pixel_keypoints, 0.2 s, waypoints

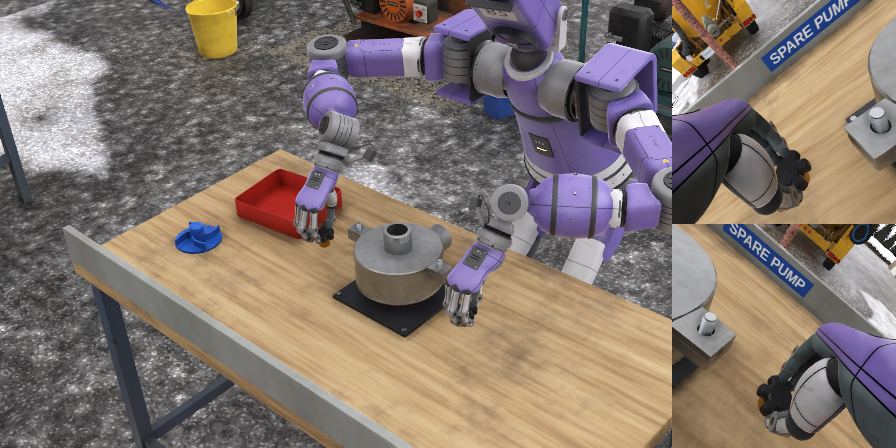R -30 18 2010, 8 83 55, -61 48 -63, 32, tips 15 23 124, 21 68 125, 4 71 125, -12 63 122. L 242 161 1753, 8 83 55, 74 -42 52, 32, tips 15 -24 124, 21 -69 126, 4 -73 125, -12 -64 122. Base. Camera 1200, -8 -83 -55

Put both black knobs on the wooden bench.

R480468515489530512480543517t501518496i500489497m500493498r500500500 L630586512637655509623668514t501482495i499512497m501507498r500500500 B500500500
